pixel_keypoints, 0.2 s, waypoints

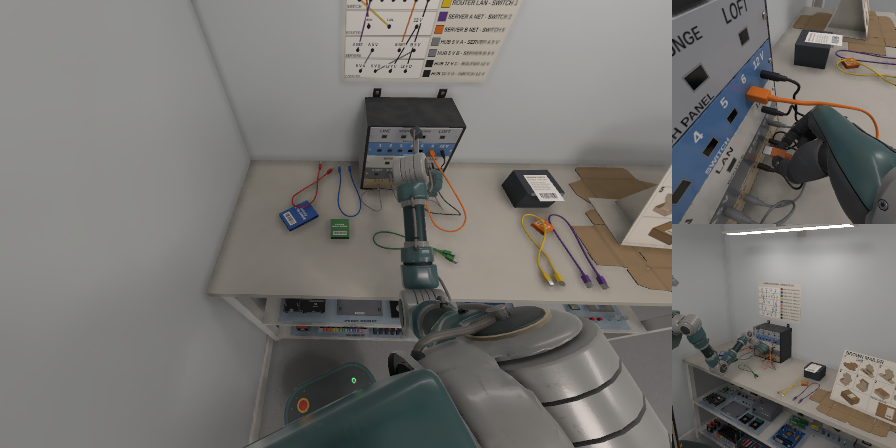R 264 -135 764, -9 0 100, 99 6 9, 1, tips 16 36 124, 16 59 126, 6 45 62, -10 43 56, -22 42 51. Base. Camera 633, 0 -57 -82

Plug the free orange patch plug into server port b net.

R599429505578434505581434503t502515495i502485495m500500500r500500500l501500500 B500500500
